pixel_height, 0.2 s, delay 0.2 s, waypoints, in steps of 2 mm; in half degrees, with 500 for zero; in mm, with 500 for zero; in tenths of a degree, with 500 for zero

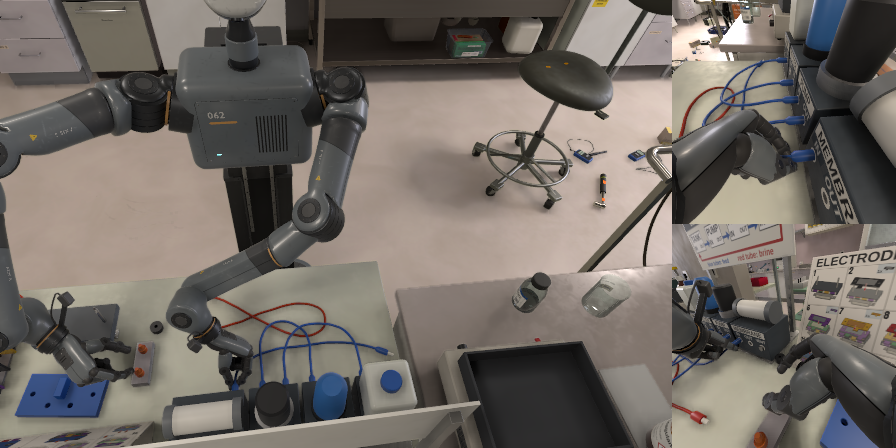R -419 984 366, 62 74 28, 40 1 -92, 19, tips 26 20 124, 26 72 125, 6 40 65, -13 38 59. L -174 1044 349, -1 80 -60, -92 -25 -31, 0, tips 21 -38 124, 24 -48 120, 6 -40 65, -13 -38 59. Base. Camera 1937, 5 78 62, 100 -6 0

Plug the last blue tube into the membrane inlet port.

R123361477500500500499t500500500i500500500m500500500r500500500 L234380447499502500500t504499499i501498501m500501501r500500501 B499500499
